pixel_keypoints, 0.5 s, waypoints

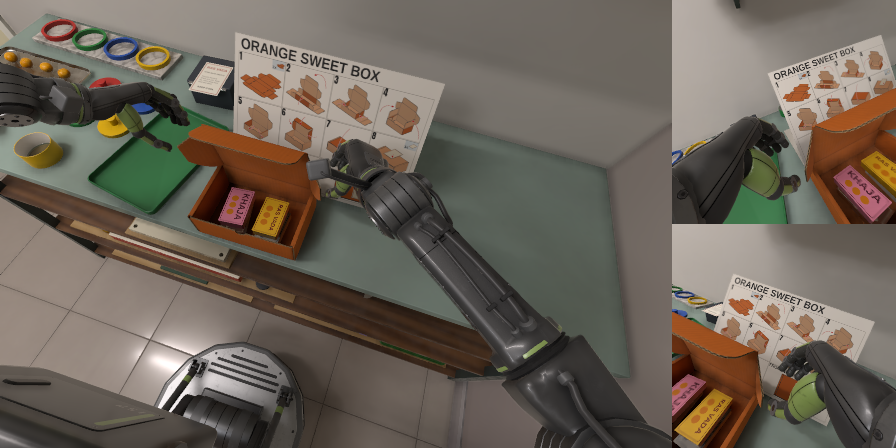R -3 -85 574, -44 19 88, 20 -93 31, 44, tips 16 17 125, 21 76 125, 4 76 125, -12 77 121, -28 79 109. L -311 -175 598, 39 43 81, -38 88 -28, 44, tips 15 -17 125, 21 -76 125, 4 -77 125, -12 -77 122, -28 -78 109. Base. Camera 1510, 6 -46 -89

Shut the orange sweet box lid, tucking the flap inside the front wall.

R503367504479438512476394499t500500500i500500500m500500500l500500500 L307290488346386501372348487t500500500i500500500m500501500r500500500l500500500 B500500500
